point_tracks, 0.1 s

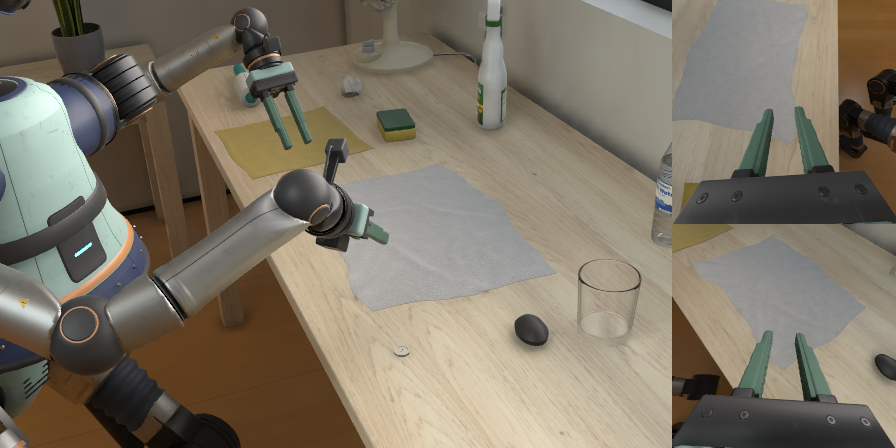R 46 15 1232, 37 20 91, 90 16 -41, 30. L -70 -150 1548, 38 91 -15, -87 30 -40, 28. Camera 745, -7 -87 -50
0: (336.0, 215.9, 1.123)
1: (351.4, 230.5, 1.242)
2: (384.0, 236.6, 1.221)
10: (270.2, 78.4, 1.566)
11: (283.4, 141.9, 1.538)
12: (307.4, 134.9, 1.557)

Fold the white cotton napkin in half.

0: (342.9, 227.5, 1.140)
1: (357.4, 240.8, 1.259)
2: (389.6, 247.0, 1.239)
10: (272.9, 83.7, 1.576)
11: (286.3, 146.9, 1.548)
12: (310.1, 139.7, 1.567)
